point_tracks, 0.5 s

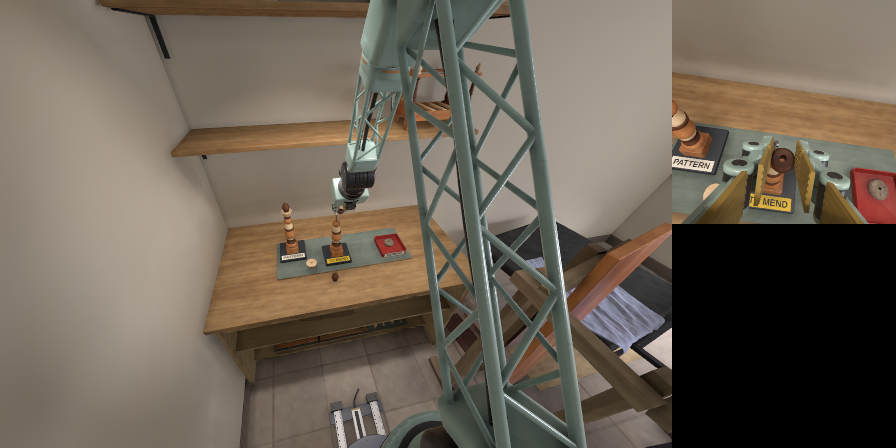R 21 -73 1010, -13 21 97, 98 -13 16, 28. Base. Camera 934, 0 -78 -63
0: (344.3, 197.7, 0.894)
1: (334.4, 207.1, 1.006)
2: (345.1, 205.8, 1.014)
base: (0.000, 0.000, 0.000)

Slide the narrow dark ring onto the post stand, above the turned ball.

0: (339.9, 196.3, 0.927)
1: (331.1, 205.2, 1.039)
2: (340.3, 204.0, 1.046)
